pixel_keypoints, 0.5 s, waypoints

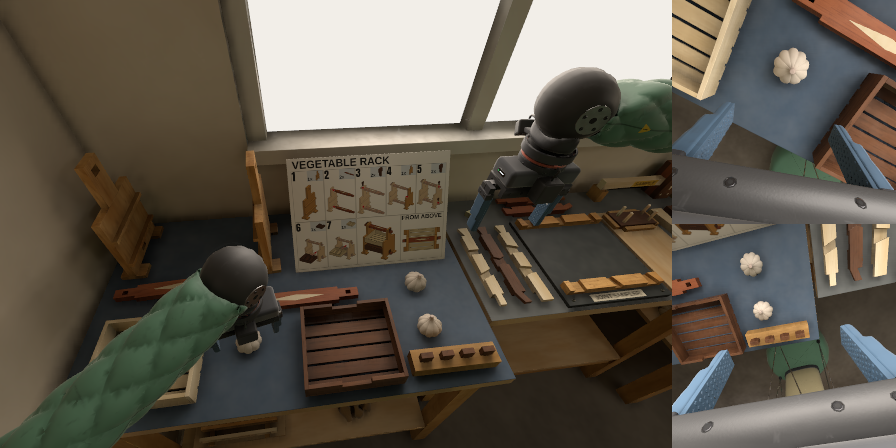R 297 -7 553, -4 70 71, 99 -8 13, 110. L -166 206 586, -14 64 76, 92 -21 34, 97. Camera 711, 2 -69 -72

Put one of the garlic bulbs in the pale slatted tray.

R718363517639436540712476467 L396608637429631614384676608
